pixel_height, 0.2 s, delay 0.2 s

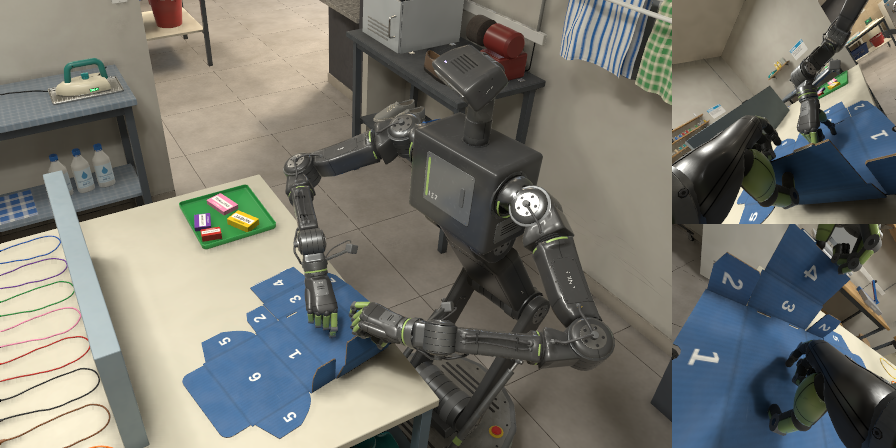R -25 1170 1139, -1 100 0, 25 0 -97, 41, tips 15 8 117, 15 85 118, 6 43 75, -10 40 66, -22 39 59. L 58 1053 1006, -45 84 31, 70 54 -46, 28, tips 15 -17 107, 16 -76 108, 6 -44 75, -10 -40 66, -22 -39 60. Base. Camera 1180, 0 60 80, 100 0 0

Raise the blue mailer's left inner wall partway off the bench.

R327327000501500499497t502505501i500503501m500500500r500500500l500500500 L348317132500500500499t501500500i500500500m500501499r500500500l500500500 B500500500
